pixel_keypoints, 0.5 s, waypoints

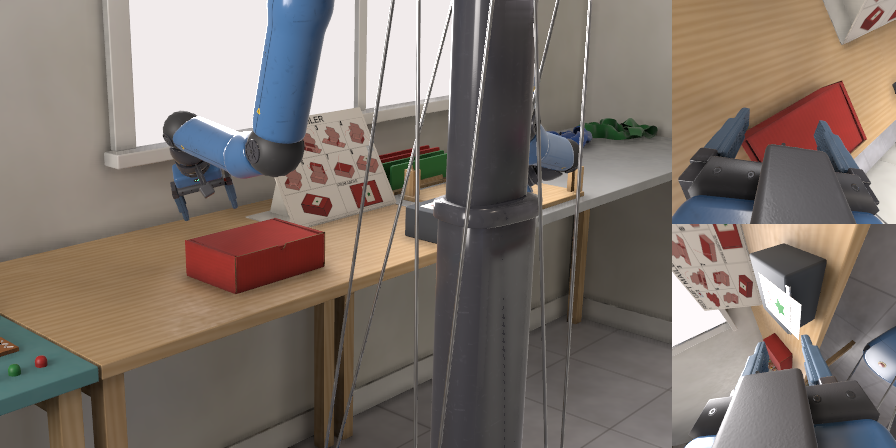R 322 -63 2266, -86 40 32, 42 91 -2, 48. L -268 -37 2076, 14 65 74, 97 -25 4, 94. Base. Camera 675, 1 -96 -27

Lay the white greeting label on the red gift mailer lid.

R694430510640439511652480509 L360414500 B500500500
